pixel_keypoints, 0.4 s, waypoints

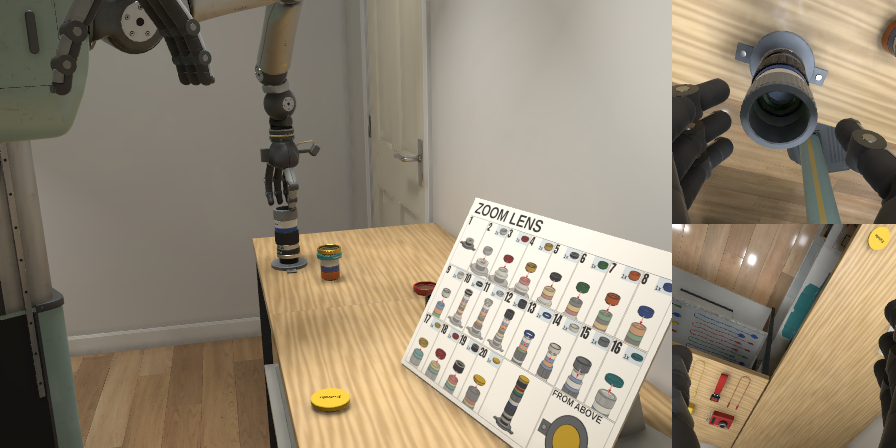R -214 -158 735, 4 97 24, 77 -19 61, 126, tips 0 -75 145, 23 74 147, 0 74 147, -23 74 147. L -121 -55 1688, 4 97 24, 39 21 -90, 72, tips 0 45 144, 23 -44 146, 0 -44 146, -23 -44 146. Base. Camera 1363, -5 -97 -24

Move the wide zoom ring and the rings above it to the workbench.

R284117501 L447428509456506511445494507t500500500i500501500m500501500r500501500 B500500500
